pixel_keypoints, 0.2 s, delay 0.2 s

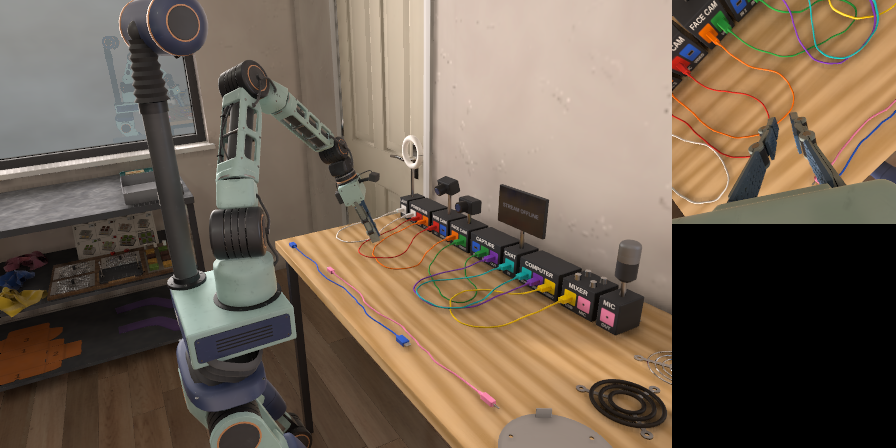R 114 28 1495, 43 85 29, -10 37 -92, 23. Base. Camera 685, -6 -93 -36

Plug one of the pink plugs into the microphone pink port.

R530477442550527439547537438 B500500500
